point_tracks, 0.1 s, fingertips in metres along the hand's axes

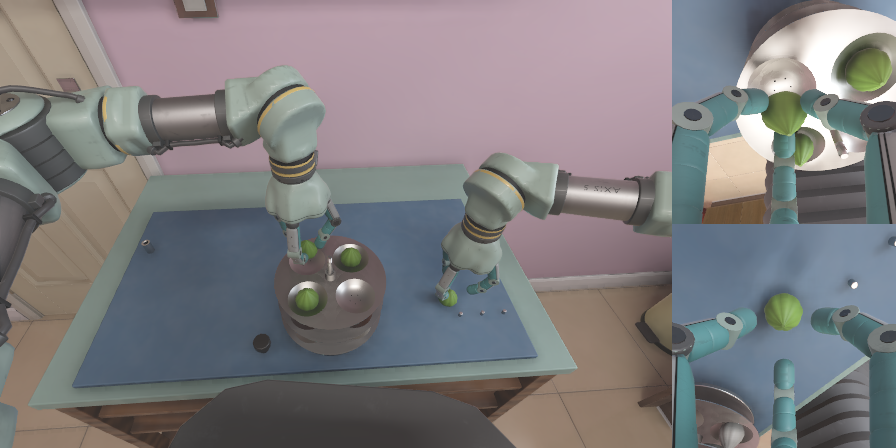R 226 113 619, 0 69 72, 19 71 -68, 46, tips 0 -31 146, 27 16 147, -27 16 147. L -51 36 546, 4 71 70, 94 -26 22, 28, tips 0 23 146, 19 -11 146, -19 -10 147. Base. Camera 598, 0 -69 -72
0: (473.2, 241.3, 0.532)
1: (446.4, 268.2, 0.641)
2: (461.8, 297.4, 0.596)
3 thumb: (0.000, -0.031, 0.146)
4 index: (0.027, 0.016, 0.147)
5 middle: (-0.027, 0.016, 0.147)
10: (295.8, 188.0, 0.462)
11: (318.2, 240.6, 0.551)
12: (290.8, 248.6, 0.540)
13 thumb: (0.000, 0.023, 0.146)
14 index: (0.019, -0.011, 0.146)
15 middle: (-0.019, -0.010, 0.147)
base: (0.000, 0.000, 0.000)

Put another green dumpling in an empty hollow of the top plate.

0: (471.7, 243.8, 0.537)
1: (445.4, 270.1, 0.646)
2: (460.5, 299.1, 0.601)
3 thumb: (0.000, -0.031, 0.147)
10: (296.1, 192.8, 0.469)
11: (314.0, 245.2, 0.556)
12: (295.3, 250.7, 0.549)
13 thumb: (0.000, 0.017, 0.145)
14 index: (0.013, -0.007, 0.144)
15 middle: (-0.012, -0.007, 0.144)
